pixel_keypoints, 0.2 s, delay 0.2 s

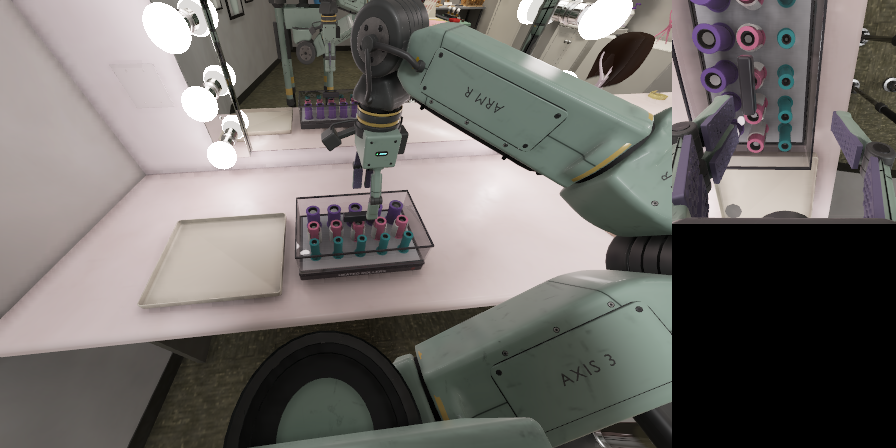R 62 -55 445, 0 66 75, 10 75 -65, 80. Base. Head -6 49. Camera 534, 0 -66 -75

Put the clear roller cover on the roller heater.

done
